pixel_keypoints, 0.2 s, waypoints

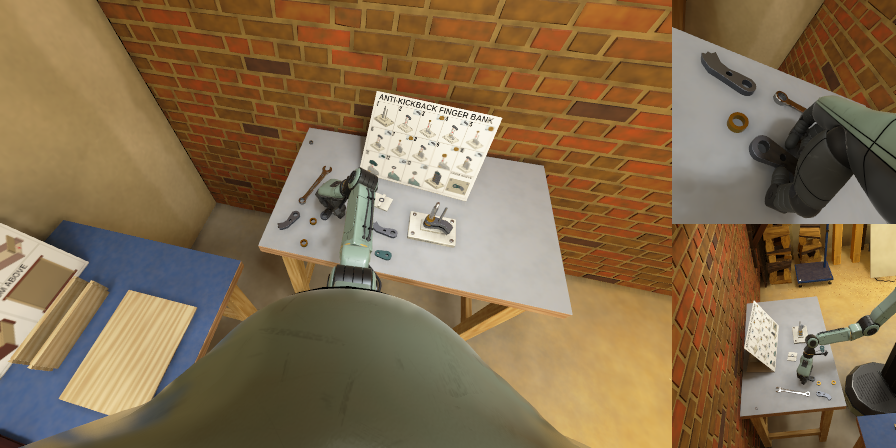R -17 -52 1062, 2 55 83, -71 -58 41, 18, tips 23 30 128, 23 82 130, 8 52 89, -13 48 80. Base. Camera 1709, 0 -53 -85

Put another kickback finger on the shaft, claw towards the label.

R493447501497481503492475499t499505500i500496501m500500500r500500500 B499500500
